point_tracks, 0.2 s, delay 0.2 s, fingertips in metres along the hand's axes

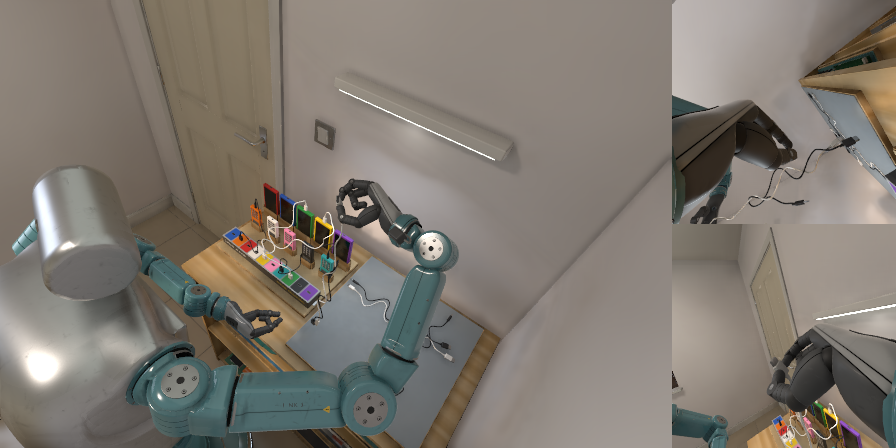R 1 -41 719, -93 6 37, 10 -91 40, 3, tips 21 33 106, 19 58 108, 7 45 63. L -166 263 985, 90 -14 42, -40 -67 63, 0, tips 15 -38 124, 16 -55 125, 6 -44 74. Base. Camera 1843, 9 -70 -71
0: (393.5, 198.0, 0.675)
1: (335.0, 208.2, 0.715)
2: (336.2, 198.0, 0.724)
3 thumb: (0.021, 0.033, 0.106)
4 index: (0.019, 0.058, 0.108)
5 middle: (0.007, 0.045, 0.063)
10: (232.3, 327.9, 0.935)
11: (274.8, 313.7, 0.992)
12: (276.9, 319.7, 0.979)
13 thumb: (0.015, -0.038, 0.124)
14 index: (0.016, -0.055, 0.125)
15 middle: (0.006, -0.044, 0.074)
base: (0.000, 0.000, 0.000)

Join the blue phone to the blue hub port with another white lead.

0: (377.9, 203.2, 0.652)
1: (316.8, 210.5, 0.685)
2: (317.8, 201.1, 0.692)
3 thumb: (0.021, 0.043, 0.102)
4 index: (0.021, 0.045, 0.101)
5 middle: (0.007, 0.045, 0.062)
10: (234.7, 333.3, 0.940)
11: (277.5, 318.5, 0.990)
12: (279.4, 324.7, 0.978)
14 index: (0.016, -0.056, 0.125)
